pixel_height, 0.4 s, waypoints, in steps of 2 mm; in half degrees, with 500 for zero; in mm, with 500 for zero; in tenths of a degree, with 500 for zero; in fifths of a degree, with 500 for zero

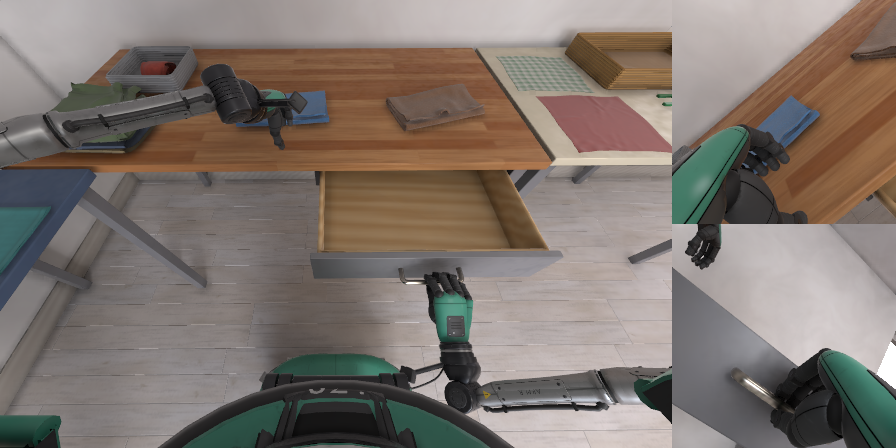R 221 559 204, 1 51 86, -2 -86 51, 0, tips 15 40 124, 22 53 125, 4 52 125, -13 56 121, -27 54 109. L -124 373 504, 7 98 20, -12 21 -97, 54, tips 15 -12 125, 21 -81 125, 4 -81 125, -13 -82 122, -27 -84 109. Base. Head 0 49. Camera 1266, 0 84 55, 100 0 0

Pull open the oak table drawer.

R430285355500500501500t504528487i499488495m501492496r501494497l501496499 L283132447500500500501t500500500i500499500m500500500r500499500l500500500 B500500500 E499499
